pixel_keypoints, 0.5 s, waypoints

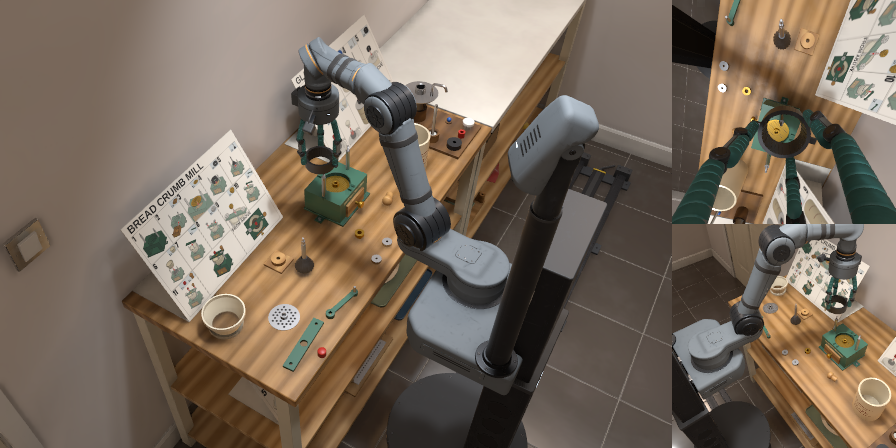R -42 -183 1765, 0 67 74, -88 35 -32, 78. Base. Camera 1423, 0 -67 -74

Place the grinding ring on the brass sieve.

R498343546512387543484402546 B500500500
